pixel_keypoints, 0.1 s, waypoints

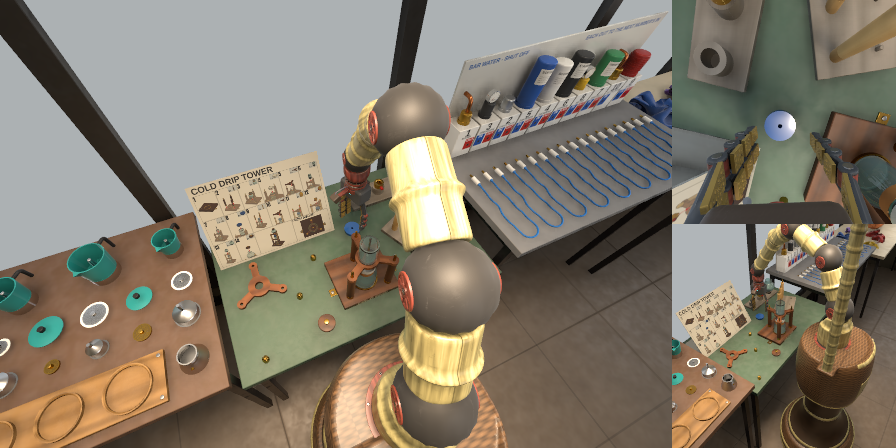R 61 -20 1076, 0 59 81, 65 61 -45, 74. Base. Head -23 55. Camera 961, 0 -57 -82

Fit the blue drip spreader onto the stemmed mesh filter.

R518463526508482524525507525 B500499500
